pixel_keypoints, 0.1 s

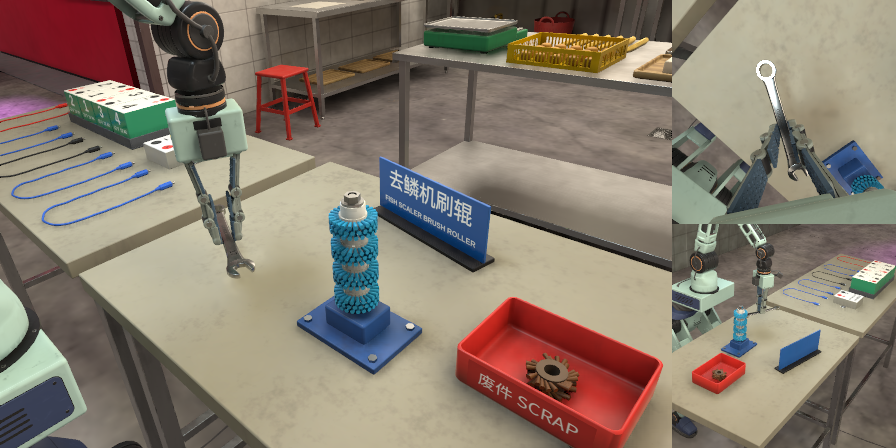R -166 5 767, 6 87 49, 94 -22 28, 17. Base. Camera 468, -6 -87 -49

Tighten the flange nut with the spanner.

R366432533374540534386536527 B500500500
